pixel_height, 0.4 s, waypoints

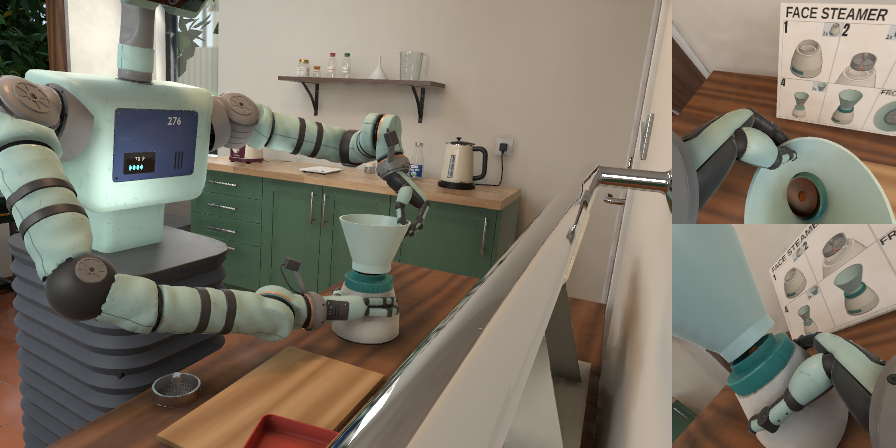R 74 346 928, 40 12 91, 91 0 -40, 81, tips 13 -15 100, 18 97 100, 4 102 98. L 139 216 940, -26 77 -58, -92 -39 -10, 0, tips 13 -36 104, 17 -44 104, 3 -43 106. Base. Camera 417, 1 22 98, 100 -6 0

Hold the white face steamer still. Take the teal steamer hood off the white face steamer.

R364296071500500500500t499510503i500490504m500496501 L403217223500500500500t505465477i498522487m502515491 B500500500
